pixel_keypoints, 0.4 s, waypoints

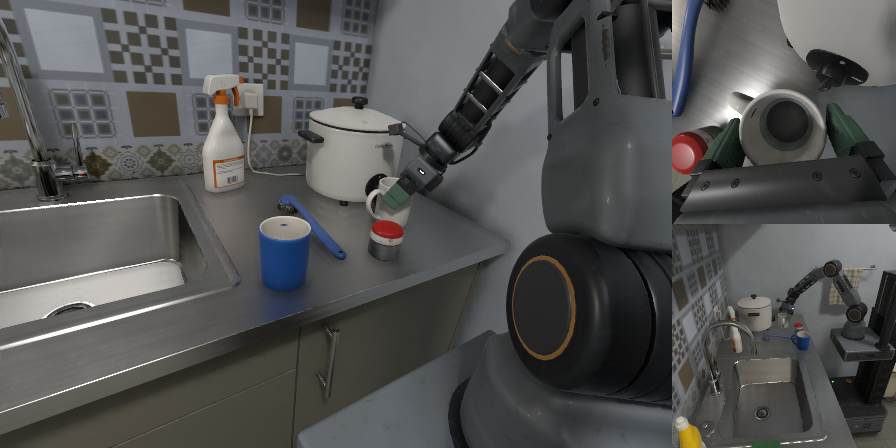R 136 -70 736, -58 61 54, 37 -39 84, 94. Camera 1155, 10 -88 -46

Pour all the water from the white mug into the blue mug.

R597396503554461527561446481
